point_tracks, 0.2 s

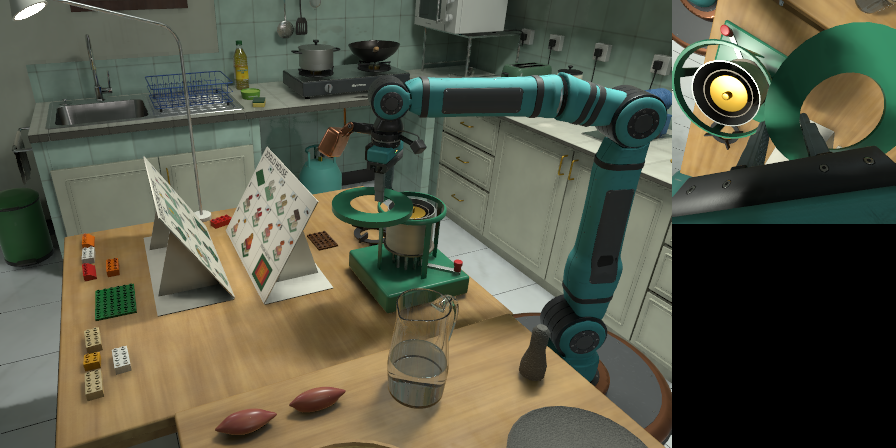R 112 -75 1245, -1 88 47, -44 42 -80, 42. Base. Camera 811, 1 -88 -47
0: (385.2, 142.8, 1.189)
1: (387.2, 186.6, 1.270)
2: (377.6, 196.3, 1.221)
base: (0.000, 0.000, 0.000)

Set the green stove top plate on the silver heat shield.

0: (408.5, 128.5, 1.235)
1: (409.1, 172.2, 1.312)
2: (400.7, 179.8, 1.269)
